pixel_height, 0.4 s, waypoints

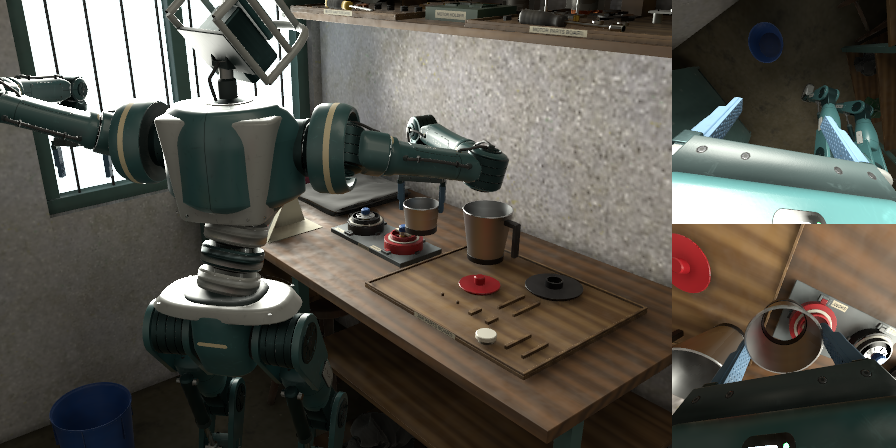R 205 622 1641, 0 100 -1, -95 0 31, 92. L -644 494 1608, -1 100 -1, 100 1 -7, 110. Base. Camera 779, -1 38 93, 100 3 0

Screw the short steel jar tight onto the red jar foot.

R404206134500464501490 L084171285 B500500500
